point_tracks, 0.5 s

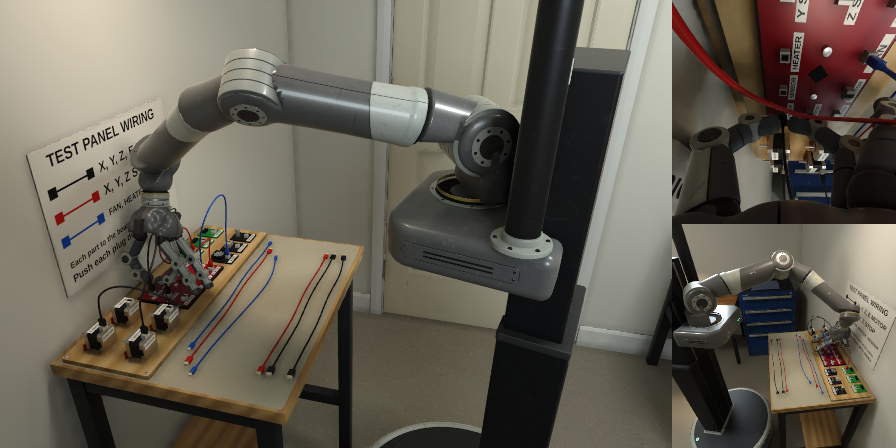R -407 131 1189, -6 99 15, 96 10 -26, 7, tips 0 -16 158, 30 117 163, 0 14 160, -30 121 160. Base. Camera 694, -1 -89 -45
0: (153.7, 228.8, 1.171)
1: (147.6, 280.9, 1.192)
2: (158.4, 282.5, 1.185)
3: (0.000, -0.016, 0.158)
4: (0.030, 0.117, 0.163)
5: (0.000, 0.014, 0.160)
6: (-0.030, 0.121, 0.160)
base: (0.000, 0.000, 0.000)

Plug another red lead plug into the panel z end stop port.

0: (167.1, 212.8, 1.162)
1: (149.1, 261.6, 1.187)
2: (160.7, 265.8, 1.183)
3: (0.000, -0.018, 0.157)
4: (0.030, 0.125, 0.157)
6: (-0.030, 0.125, 0.157)
